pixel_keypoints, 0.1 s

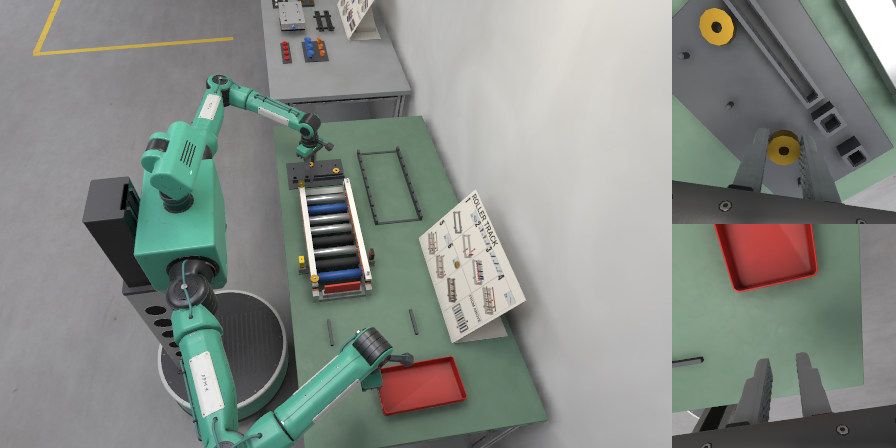R 76 406 1151, -3 60 80, 15 79 -59, 22. L -107 -247 1814, -3 61 79, -63 60 -49, 27. Base. Camera 1350, 3 -61 -80

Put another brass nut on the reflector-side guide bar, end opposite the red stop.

R532703500526715500529739500 L480376482479412486481407480 B500500500
